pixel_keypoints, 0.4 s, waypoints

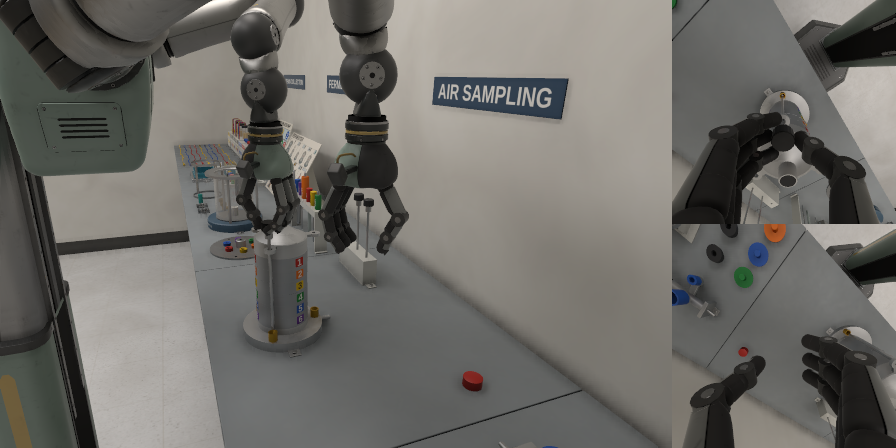R 41 24 653, -1 95 32, -91 -14 39, 42, tips 0 -31 145, 23 29 147, 0 29 147, -23 28 146. L -125 -3 799, -3 94 33, -94 -13 31, 22, tips 0 20 145, 23 -12 145, 0 -20 147, -23 -12 145. Base. Camera 527, 2 -95 -32

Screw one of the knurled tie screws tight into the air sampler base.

R529404500548527498506518501t500500500i500500500m500500500r500500500 L430412506425506503439509509t500493498i500501500m500511496r500501500 B500500500
